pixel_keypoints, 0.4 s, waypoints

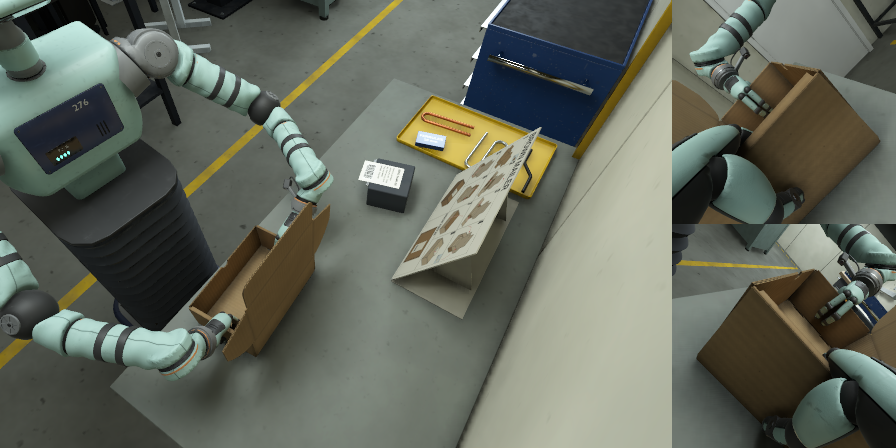R -251 253 965, 2 54 84, 49 -74 46, 5, tips 13 31 103, 17 48 104, 4 49 104. L -126 68 1083, -10 71 69, 48 -58 66, 3, tips 14 -34 101, 23 -49 104, 4 -50 103. Base. Camera 1773, 1 -58 -81

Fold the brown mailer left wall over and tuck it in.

R377640508388671510393661506t502512496i499494498m500498499 L450492504451539503447545508t502481491i494514494m500505497 B500500500
